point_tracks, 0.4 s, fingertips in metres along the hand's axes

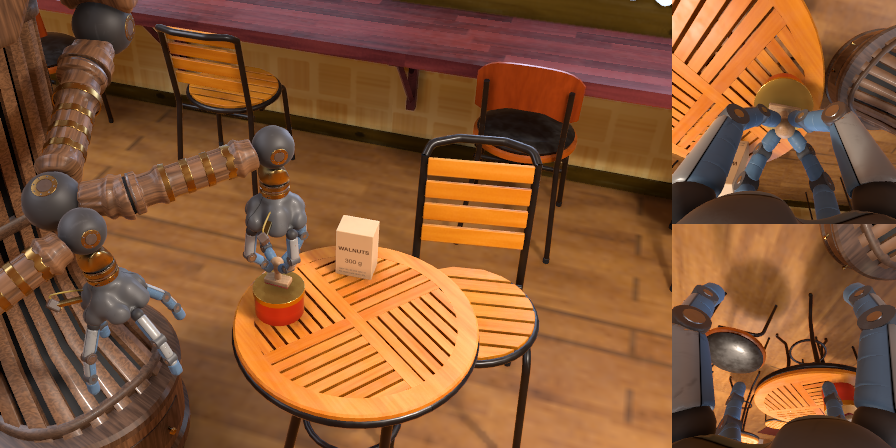R -382 239 1514, 20 80 56, 60 -55 58, 195, tips 0 -110 179, 109 0 179, 0 109 179, -109 0 179. L -124 80 1662, -1 80 59, -80 34 -48, 21, tips 0 21 175, 20 0 175, 1 -19 175, -21 0 175. Camera 1841, 1 -80 -60
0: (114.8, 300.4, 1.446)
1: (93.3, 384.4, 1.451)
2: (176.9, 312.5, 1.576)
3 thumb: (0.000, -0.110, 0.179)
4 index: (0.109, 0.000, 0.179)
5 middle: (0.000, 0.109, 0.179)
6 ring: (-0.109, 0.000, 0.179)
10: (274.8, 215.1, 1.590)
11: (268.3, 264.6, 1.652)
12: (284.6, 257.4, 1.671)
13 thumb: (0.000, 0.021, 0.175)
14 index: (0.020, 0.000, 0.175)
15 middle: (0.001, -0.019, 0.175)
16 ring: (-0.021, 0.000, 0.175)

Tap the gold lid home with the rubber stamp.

0: (114.4, 300.1, 1.446)
1: (92.8, 384.1, 1.451)
2: (176.5, 312.3, 1.576)
10: (275.1, 225.7, 1.607)
11: (271.7, 272.9, 1.672)
12: (281.9, 268.4, 1.685)
13 thumb: (0.000, -0.001, 0.161)
14 index: (-0.012, 0.000, 0.152)
15 middle: (-0.001, 0.012, 0.152)
16 ring: (0.011, -0.001, 0.152)
